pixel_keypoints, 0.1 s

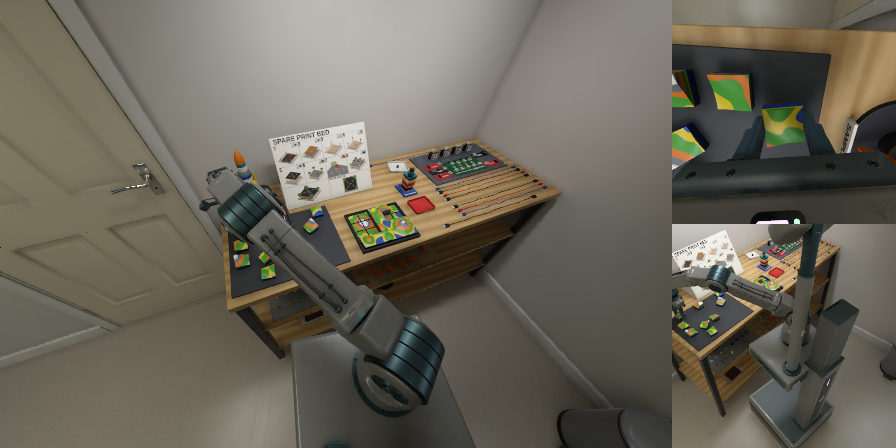R -354 10 868, 1 65 76, -47 -66 58, 44. Base. Camera 715, 0 -66 -75

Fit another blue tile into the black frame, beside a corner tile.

R413465488424505495419493484 B500500500
